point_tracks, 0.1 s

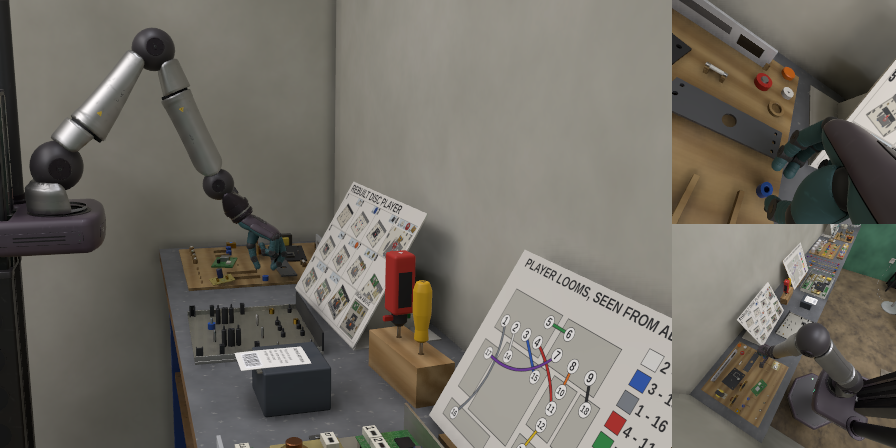R -178 102 1894, -2 98 21, 100 0 9, 24, tips 15 27 124, 24 67 125, 6 67 125, -10 40 66, -22 39 59. Base. Camera 1368, 1 -98 -21
0: (264.3, 216.8, 1.869)
1: (255.7, 263.3, 1.892)
2: (273.2, 263.1, 1.896)
3: (0.015, 0.027, 0.124)
4: (0.024, 0.067, 0.125)
5: (0.006, 0.067, 0.125)
6: (-0.010, 0.040, 0.066)
7: (-0.022, 0.039, 0.059)
base: (0.000, 0.000, 0.000)

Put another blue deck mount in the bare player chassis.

0: (264.1, 225.0, 1.872)
1: (255.4, 271.3, 1.895)
2: (273.0, 271.2, 1.899)
3: (0.015, 0.028, 0.124)
6: (-0.010, 0.040, 0.065)
